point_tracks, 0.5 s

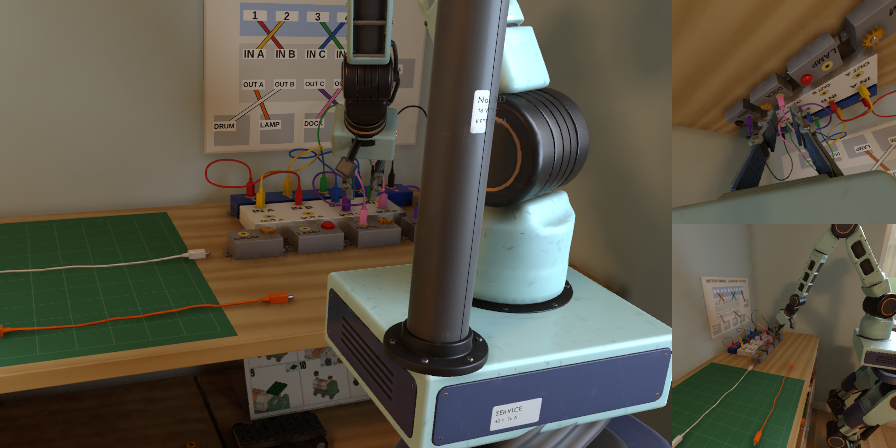R 44 -61 1334, 0 52 86, -100 -8 5, 24. Base. Camera 501, 6 -94 -34
0: (363.1, 144.4, 1.231)
1: (374.2, 188.0, 1.333)
2: (348.3, 186.0, 1.335)
base: (0.000, 0.000, 0.000)

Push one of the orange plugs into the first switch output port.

0: (373.8, 121.5, 1.194)
1: (380.4, 178.8, 1.287)
2: (340.9, 178.8, 1.273)
